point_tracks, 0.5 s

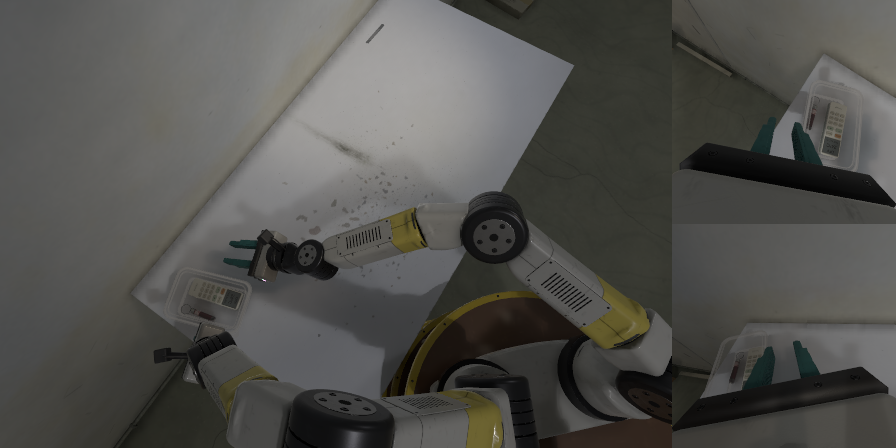R -255 72 971, -83 -2 56, 24 -92 32, 33. L -318 284 896, -43 21 88, 23 -92 33, 29. Camera 1071, 0 -33 -94
0: (267.4, 255.1, 0.904)
1: (228.6, 262.4, 0.963)
2: (235.5, 242.0, 0.980)
10: (202.6, 351.8, 0.791)
11: (199.1, 336.7, 0.904)
12: (191.6, 358.7, 0.888)

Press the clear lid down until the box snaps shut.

0: (278.8, 245.2, 0.872)
1: (235.1, 263.0, 0.924)
2: (248.0, 223.9, 0.956)
10: (205.6, 365.6, 0.747)
11: (205.9, 336.3, 0.869)
12: (190.0, 383.7, 0.836)
